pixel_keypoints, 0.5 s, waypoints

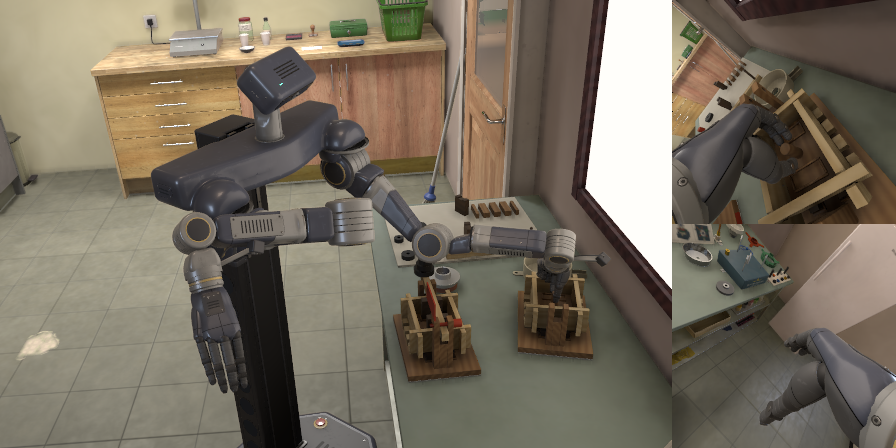R -184 244 1169, 7 88 47, 34 43 -84, 96, tips 15 -12 123, 21 106 124, 4 106 125, -13 107 122, -28 104 102. L 578 181 1728, 4 87 48, -28 47 -83, 27, tips 15 -26 125, 24 -68 126, 6 -67 125, -10 -41 61, -22 -39 57. Base. Camera 1908, -7 -88 -48

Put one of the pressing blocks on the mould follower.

R386621500 L723539498718607496718589500t499501500i500500500m500500500r500500504l500500503 B500500500
